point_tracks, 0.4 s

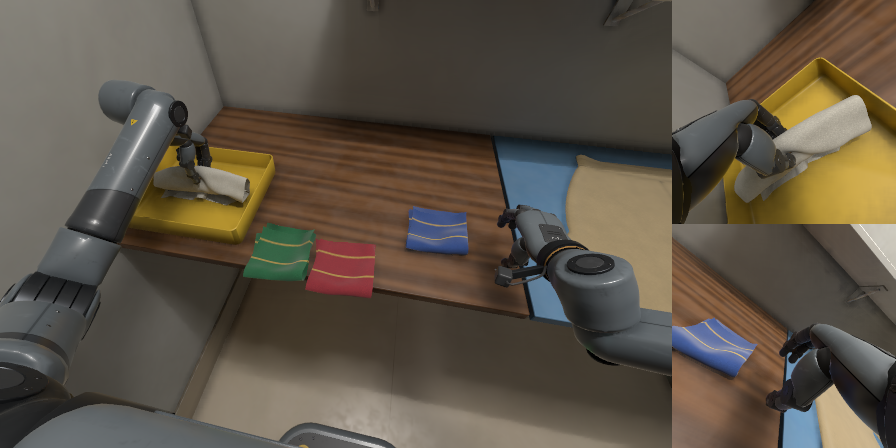R 329 35 577, 8 30 95, 19 -94 28, 60, tips 17 9 124, 27 85 125, 6 85 125, -13 40 67. L -327 -118 724, -3 79 62, -19 60 -77, 11, tips 16 -31 124, 24 -58 125, 6 -57 125, -14 -42 57. Base. Head 11 50. Camera 547, 0 -64 -77
0: (543.0, 222.2, 0.463)
1: (506.4, 261.7, 0.565)
2: (507.4, 221.8, 0.588)
3: (0.017, 0.009, 0.124)
4: (0.027, 0.085, 0.125)
5: (0.006, 0.085, 0.125)
6: (-0.013, 0.040, 0.067)
10: (185.0, 124.7, 0.650)
11: (195.5, 177.1, 0.712)
12: (202.4, 171.0, 0.736)
13: (0.016, -0.031, 0.124)
14: (0.024, -0.058, 0.125)
15: (0.006, -0.057, 0.125)
16: (-0.014, -0.042, 0.057)
base: (0.000, 0.000, 0.000)
head: (0.199, 0.881)

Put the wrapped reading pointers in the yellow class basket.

0: (543.1, 222.2, 0.463)
1: (506.4, 261.8, 0.565)
2: (507.5, 221.8, 0.588)
6: (-0.013, 0.040, 0.066)
10: (187.9, 124.2, 0.660)
11: (200.5, 174.0, 0.731)
12: (204.9, 169.7, 0.746)
13: (0.018, -0.043, 0.121)
14: (0.024, -0.052, 0.123)
15: (0.006, -0.051, 0.122)
16: (-0.013, -0.042, 0.057)
